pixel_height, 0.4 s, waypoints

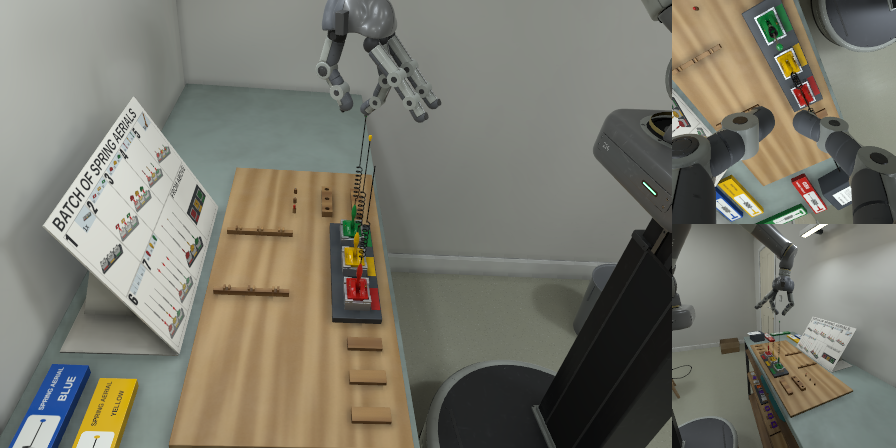R 63 349 805, 8 100 -5, 88 -10 -46, 15, tips 0 -20 176, 30 122 160, 0 18 178, -30 121 160. Base. Camera 708, 5 60 80, 100 -8 0

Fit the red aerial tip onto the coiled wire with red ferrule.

R313075351501442500500t500500501i500501498m500500500r500503497 B500500500
